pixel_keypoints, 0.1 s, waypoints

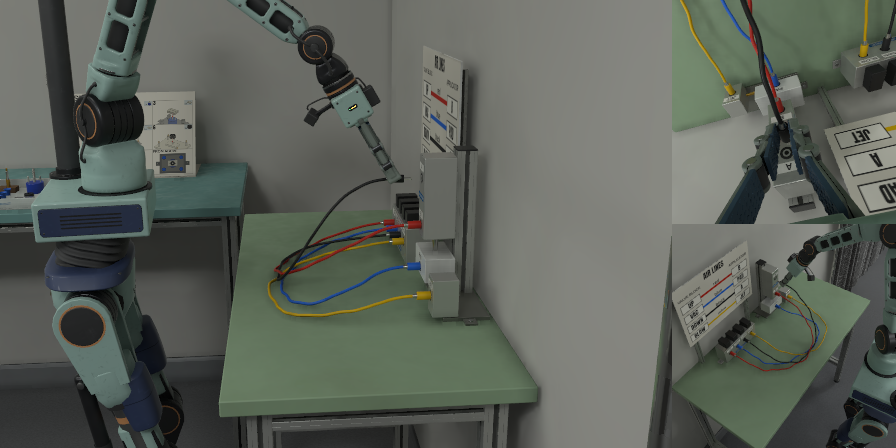R 106 -104 1544, 51 82 27, -6 -28 96, 15. Base. Camera 1469, -1 -96 -29

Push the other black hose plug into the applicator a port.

R524341498556421502555419493 B499500500
